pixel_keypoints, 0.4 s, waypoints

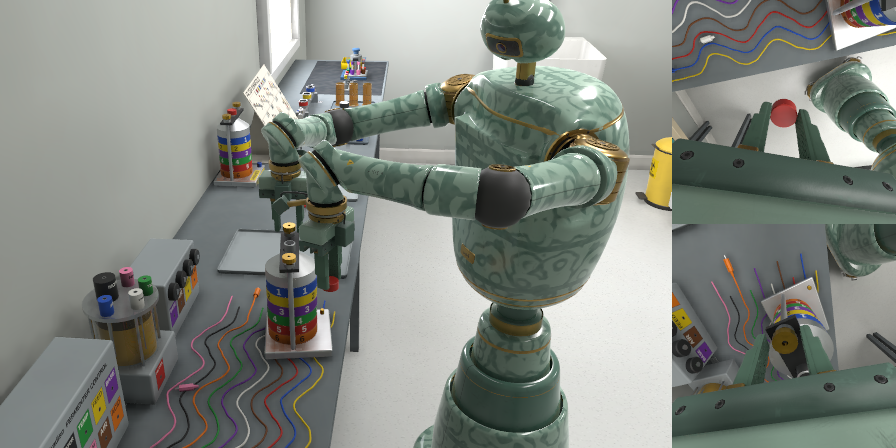R -103 3 1483, 2 90 44, 99 4 -14, 38. L -12 95 1209, 3 90 43, 51 -38 77, 30. Base. Camera 920, -1 -89 -45

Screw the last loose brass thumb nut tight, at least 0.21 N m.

R449425500445500499459501501 L490487500495574491489581510 B500500500
